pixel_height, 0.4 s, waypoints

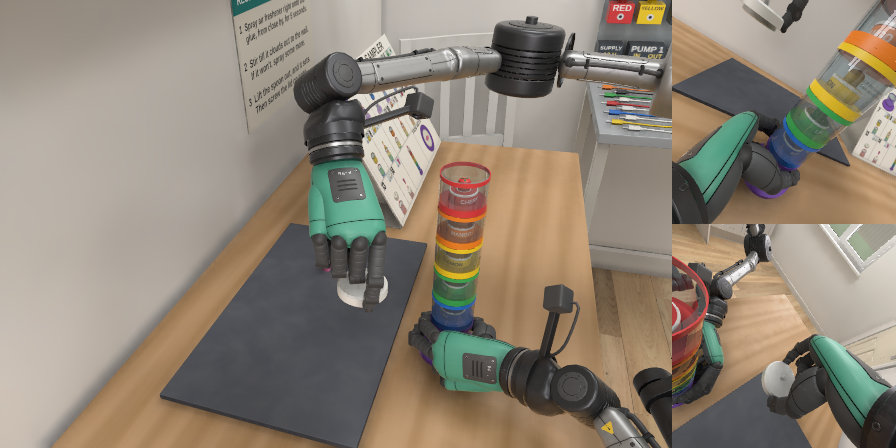R 14 375 475, -2 100 0, 18 1 -98, 33, tips 15 13 124, 15 78 125, 7 45 62, -10 43 56, -22 41 51. L 133 520 563, -2 36 93, 100 -1 3, 39, tips 15 -16 124, 24 -68 125, 7 -72 124, -10 -44 55, -22 -42 51. Base. Camera 558, -2 53 85, 100 4 0

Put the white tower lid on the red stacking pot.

R432164304501446499485t501520497i502480496m500500500r500500500l500500500 L446321039501500500485t503464490i497516495m498516494r500500500l500500500 B500500500
